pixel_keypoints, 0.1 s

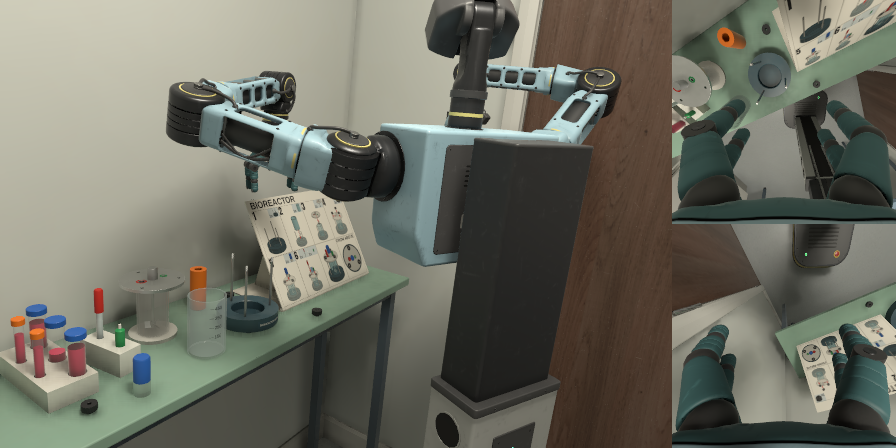R 324 -174 1354, -8 97 24, -86 6 -51, 112, tips 19 -66 131, 19 66 131, -19 66 131, -19 -66 131. L -150 -94 1179, -8 96 26, 88 -5 47, 85, tips 19 53 132, 19 -49 133, -19 -49 133, -19 49 133. Base. Camera 546, 8 -97 -24

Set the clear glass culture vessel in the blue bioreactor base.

R625334500636402500600402500 L419374453442454455391455450t500504499i500492498m500492498r500508498 B500500500
